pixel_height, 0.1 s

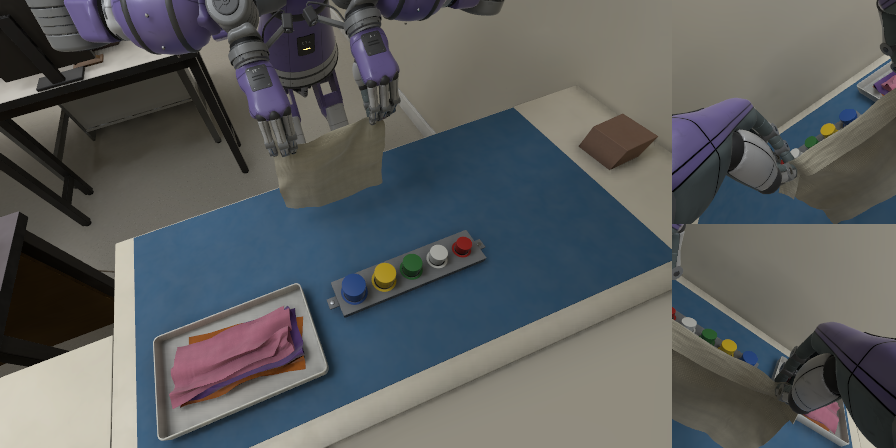R -126 405 438, 4 99 -14, 34 -15 -93, 0, tips 16 50 121, 21 62 125, 5 63 123, -13 59 121. L 36 405 500, 5 99 -15, -34 16 93, 0, tips 18 -43 123, 21 -57 124, 5 -49 125, -13 -50 122. Base. Camera 674, -7 84 53, 100 9 0

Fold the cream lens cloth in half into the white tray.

R286143269500500500500t501511495i499486495m500500500r500500500 L371114269500500500500t499483492i499508497m500507497r500500500 B504485500
